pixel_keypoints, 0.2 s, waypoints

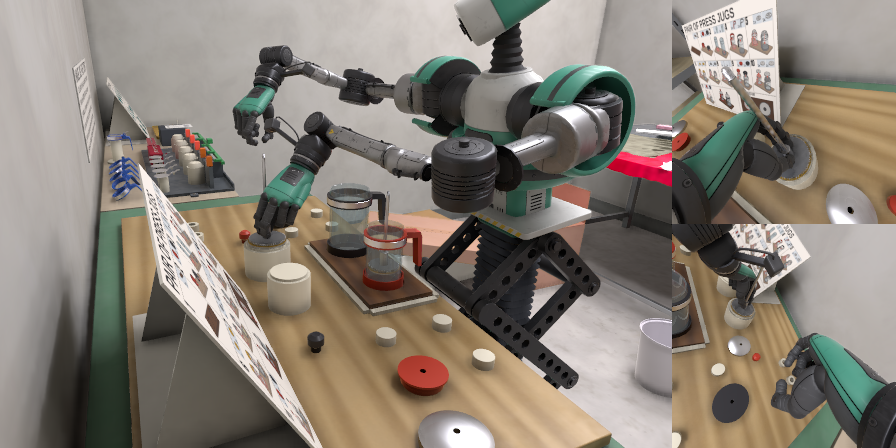R -180 -184 1143, -1 93 36, -45 31 -84, 11, tips 18 28 107, 17 66 108, 7 43 74, -10 40 66, -21 39 59. L -136 9 957, -31 84 44, 35 -33 88, 8, tips 16 -35 124, 24 -57 125, 6 -58 125, -10 -43 56, -22 -42 51. Base. Camera 466, 1 -93 -36

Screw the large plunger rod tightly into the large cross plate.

R421304499428380502418385497t500499499i500500500m500500500r500500500l500500500 L440431482435507492426511504t501485495i498509497m500506498r500501500l500500500 B500500500
